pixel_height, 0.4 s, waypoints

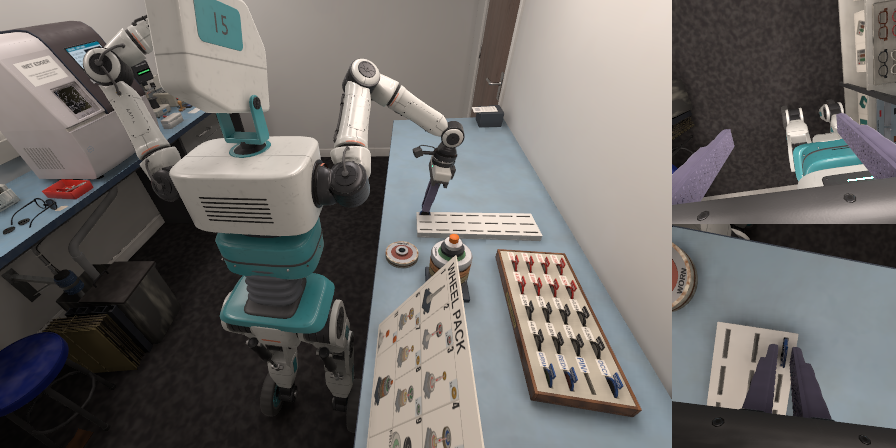R 241 639 857, -20 98 4, 16 0 99, 16. L -350 267 991, 0 100 0, 98 0 -20, 128. Base. Camera 700, -7 62 78, 99 11 0

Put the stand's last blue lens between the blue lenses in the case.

R425205062500500500484 B500500500
